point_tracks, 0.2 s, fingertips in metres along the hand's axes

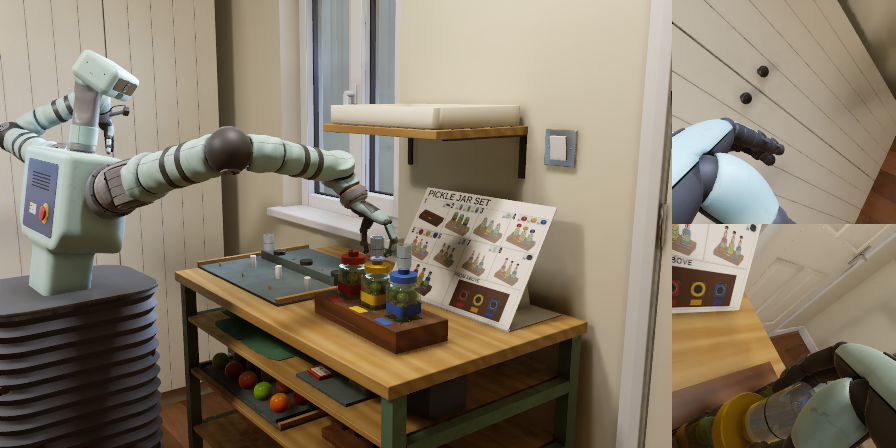R 92 58 1504, 0 98 18, 85 9 -52, 41, tips 13 12 104, 20 66 105, 5 66 105. L -724 -236 2160, 1 98 19, 26 18 -95, 81, tips 13 10 103, 18 -89 104, 3 -90 105. Base. Camera 525, -1 -98 -19
0: (376.7, 195.8, 1.482)
1: (364.2, 247.7, 1.520)
2: (388.5, 250.9, 1.488)
3 thumb: (0.013, 0.012, 0.104)
4 index: (0.020, 0.066, 0.105)
5 middle: (0.005, 0.066, 0.105)
10: (105.7, 111.1, 2.138)
11: (107.5, 150.4, 2.113)
12: (109.4, 148.1, 2.208)
13 thumb: (0.013, 0.010, 0.103)
14 index: (0.018, -0.089, 0.104)
15 middle: (0.003, -0.090, 0.105)
base: (0.000, 0.000, 0.000)

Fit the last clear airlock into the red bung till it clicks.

0: (376.8, 193.4, 1.481)
1: (364.1, 245.4, 1.519)
2: (388.7, 248.6, 1.486)
10: (105.6, 111.1, 2.138)
11: (107.4, 150.4, 2.112)
12: (109.3, 148.0, 2.208)
